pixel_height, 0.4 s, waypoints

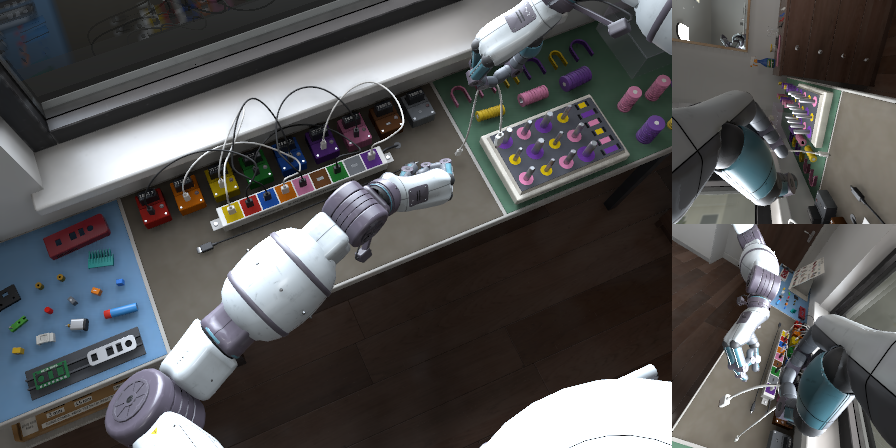R 259 935 627, -1 100 0, -95 -1 -31, 0, tips 23 49 134, 28 64 136, 9 56 78. L 165 1128 558, 10 66 75, -99 15 0, 13, tips 21 -35 153, 23 -82 155, 9 -54 93. Base. Camera 1299, 0 93 37, 100 0 0

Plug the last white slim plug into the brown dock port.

R499058422500491499500t503512493i503489493m500500501 L451150178500502500499t500500500i499500500m500500500 B500500500
